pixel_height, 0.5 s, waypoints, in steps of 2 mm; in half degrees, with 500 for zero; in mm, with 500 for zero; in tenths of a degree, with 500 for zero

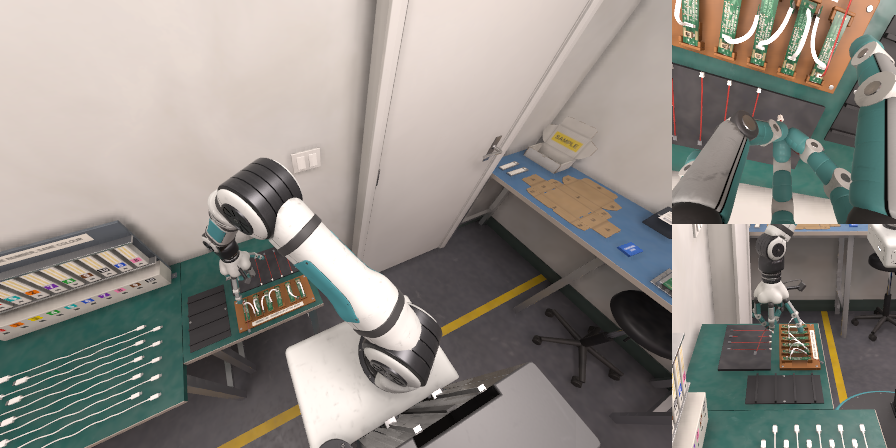R -343 810 406, -1 100 0, -97 -1 22, 0, tips 0 -7 143, 90 -29 145, 6 5 144, -6 5 144, -91 -30 145. Base. Camera 1731, 0 77 63, 100 0 0

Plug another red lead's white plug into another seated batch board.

R243281460497385501500t500501499i500500500m497499499r503499499l500500500 B500499500
